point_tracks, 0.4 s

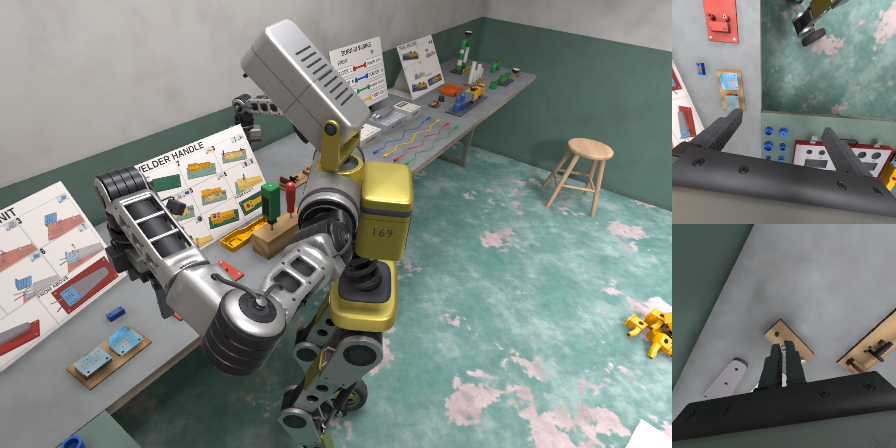R -340 -255 1661, -6 80 59, 97 -9 22, 7. L -325 117 765, -6 80 59, 70 46 -55, 110. Base. Camera 883, 6 -80 -59
0: (243.8, 126.7, 1.590)
1: (242.1, 156.3, 1.658)
2: (249.3, 155.9, 1.664)
10: (134.6, 236.3, 0.694)
11: (167.6, 310.9, 0.729)
12: (132.8, 270.9, 0.801)
base: (0.000, 0.000, 0.000)

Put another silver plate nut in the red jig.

0: (260.4, 107.7, 1.544)
1: (258.6, 139.2, 1.611)
2: (265.1, 138.5, 1.619)
10: (134.9, 236.1, 0.694)
11: (167.8, 310.8, 0.729)
12: (133.0, 270.7, 0.801)
